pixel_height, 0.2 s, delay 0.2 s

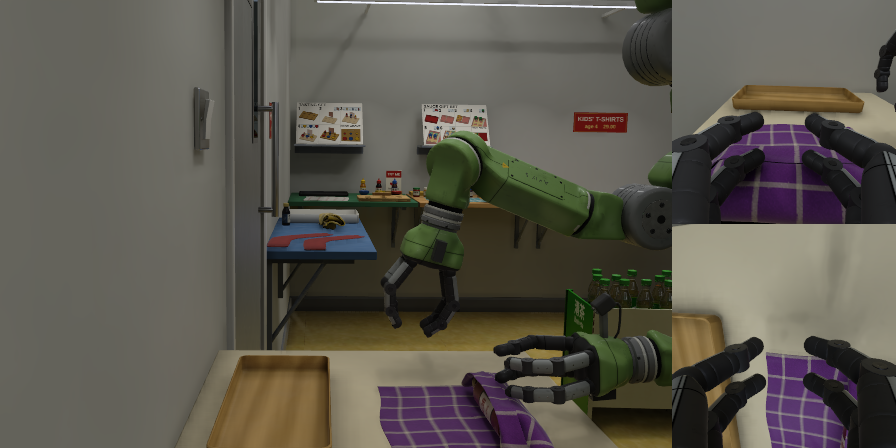R 120 278 1042, -25 97 -1, 97 25 4, 34, tips 18 -25 147, 18 25 146, -18 25 147, -18 -25 147. L 229 296 870, -100 9 -4, -4 0 100, 34, tips 18 25 146, 18 -25 146, -18 -25 147, -18 25 146. Base. Camera 372, 0 12 99, 100 -1 0

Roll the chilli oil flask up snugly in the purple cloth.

R411319094500500500501i500500500m500501500r500500500 L485375067500500500501t500500500i500499500m500500500r500500500 B500500500
